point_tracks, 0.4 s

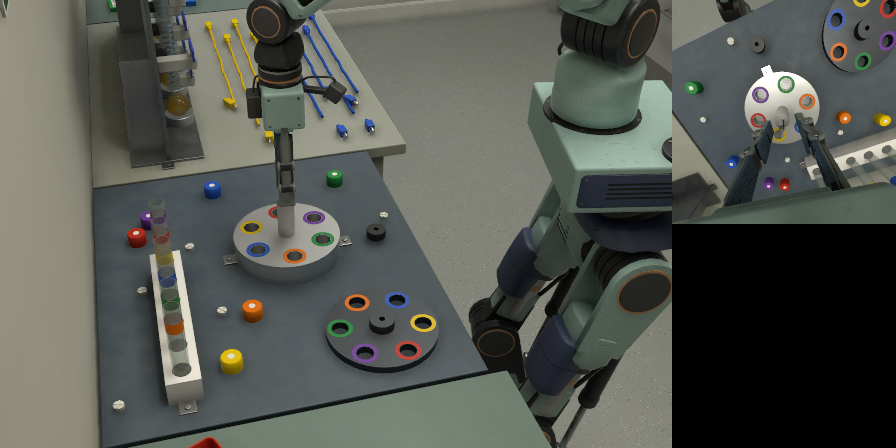R -80 -62 1288, 0 81 59, 14 58 -80, 41. Camera 853, -1 -80 -59
0: (281.2, 116.0, 1.218)
1: (282.6, 173.2, 1.313)
2: (286.0, 194.1, 1.264)

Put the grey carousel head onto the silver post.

0: (302.1, 108.6, 1.163)
1: (295.6, 167.8, 1.261)
2: (314.0, 191.9, 1.206)
